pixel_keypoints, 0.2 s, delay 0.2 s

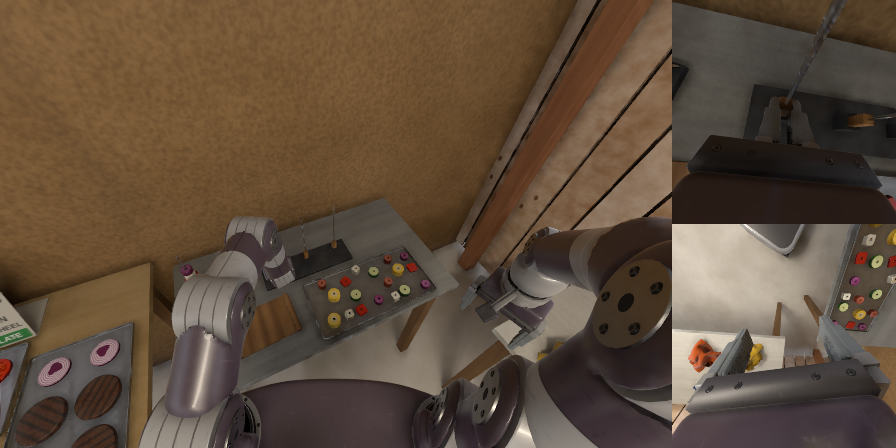R 308 194 537, 0 68 73, -64 -56 52, 94. L -223 149 990, -29 1 96, 91 -30 28, 15. Base. Camera 911, 0 -68 -73

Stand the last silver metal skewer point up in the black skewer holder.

R681599499680676500626613500 L442567506443559504437562507 B500500500
